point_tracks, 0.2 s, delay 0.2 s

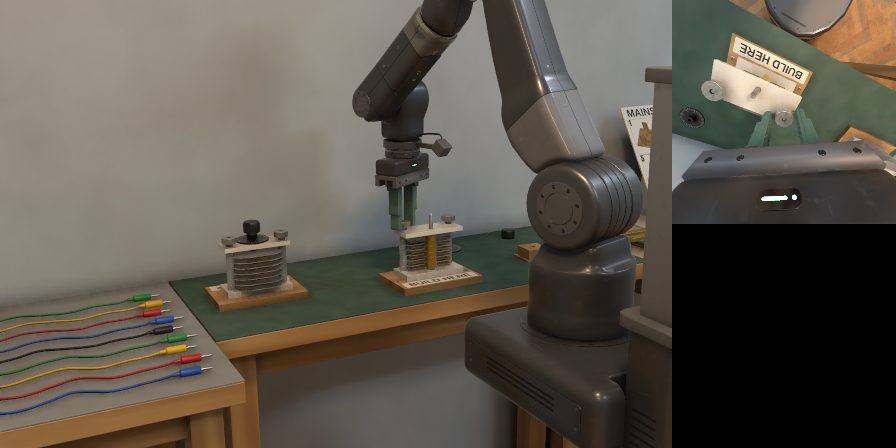R 124 -6 1523, 3 97 25, -60 21 -77, 34. Base. Camera 494, -3 -97 -25
0: (401.6, 155.6, 1.494)
1: (409.9, 217.0, 1.544)
2: (394.1, 223.1, 1.503)
base: (0.000, 0.000, 0.000)

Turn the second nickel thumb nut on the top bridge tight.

0: (401.5, 155.9, 1.494)
1: (409.3, 217.4, 1.543)
2: (394.4, 223.2, 1.504)
